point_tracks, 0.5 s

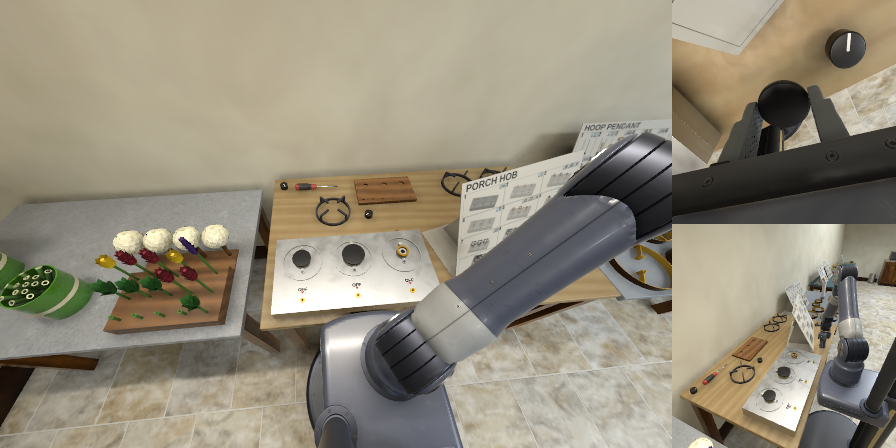R 464 207 727, 0 59 81, 99 12 -9, 46. Base. Camera 778, 0 -59 -81
0: (500.0, 271.2, 0.630)
1: (467.3, 285.2, 0.730)
2: (488.6, 288.1, 0.724)
base: (0.000, 0.000, 0.000)

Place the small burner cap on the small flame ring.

0: (472.0, 242.7, 0.610)
1: (444.0, 262.3, 0.707)
2: (462.0, 263.0, 0.706)
